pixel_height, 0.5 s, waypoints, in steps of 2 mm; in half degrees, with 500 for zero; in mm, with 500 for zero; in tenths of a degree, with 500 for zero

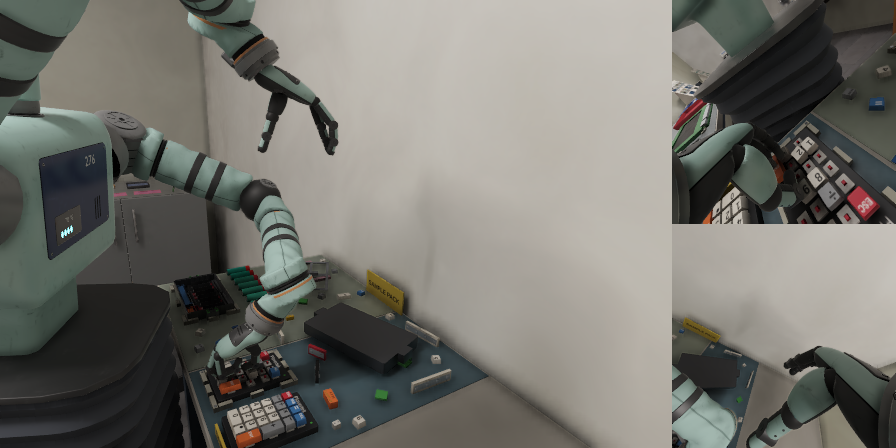R -57 73 613, 0 100 0, 99 0 12, 81, tips 13 -10 103, 18 89 104, 3 90 105. L -162 468 596, 0 99 17, 89 -8 44, 9, tips 15 -24 90, 14 -56 90, 5 -36 62. Base. Camera 1297, 1 30 95, 100 -2 0

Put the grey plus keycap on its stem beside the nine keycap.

R294145612 L242341432498496499501t500502501i501501501m500500501 B500500500
